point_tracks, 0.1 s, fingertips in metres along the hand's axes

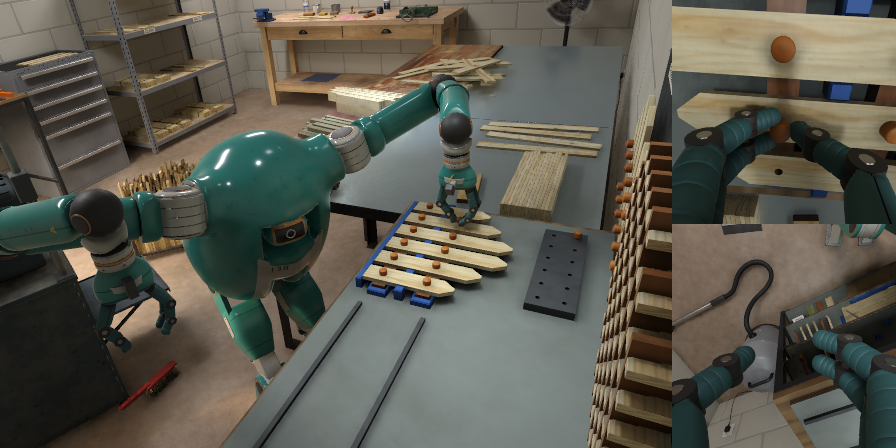R -327 186 831, 9 86 50, 76 -38 52, 48, tips 0 -33 145, 12 32 147, -12 32 146. L 306 -16 1215, 16 85 50, -87 -12 48, 7, tips 0 12 145, 12 -11 146, -12 -13 146. Base. Camera 691, -9 -86 -50
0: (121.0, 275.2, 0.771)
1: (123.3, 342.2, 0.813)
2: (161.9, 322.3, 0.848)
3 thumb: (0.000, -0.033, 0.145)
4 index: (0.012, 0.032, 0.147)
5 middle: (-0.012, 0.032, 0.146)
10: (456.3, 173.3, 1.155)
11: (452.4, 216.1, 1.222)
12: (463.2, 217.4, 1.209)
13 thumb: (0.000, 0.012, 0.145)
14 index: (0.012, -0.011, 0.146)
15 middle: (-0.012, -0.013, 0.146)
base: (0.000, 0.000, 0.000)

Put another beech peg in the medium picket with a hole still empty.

0: (121.3, 275.3, 0.771)
1: (123.6, 342.3, 0.813)
2: (162.1, 322.4, 0.848)
4 index: (0.012, 0.031, 0.147)
10: (456.6, 174.5, 1.156)
11: (452.2, 217.1, 1.224)
12: (463.7, 218.5, 1.210)
13 thumb: (0.000, 0.014, 0.145)
14 index: (0.012, -0.012, 0.146)
15 middle: (-0.012, -0.015, 0.146)
